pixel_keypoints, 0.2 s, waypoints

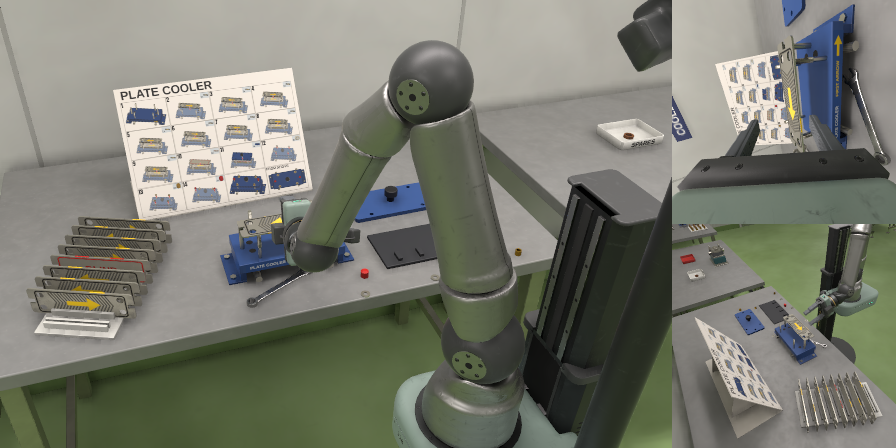R -93 -6 1240, -26 -20 94, 6 97 22, 72. Camera 856, 2 -82 -57

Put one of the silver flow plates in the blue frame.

R473460512445456519453520488
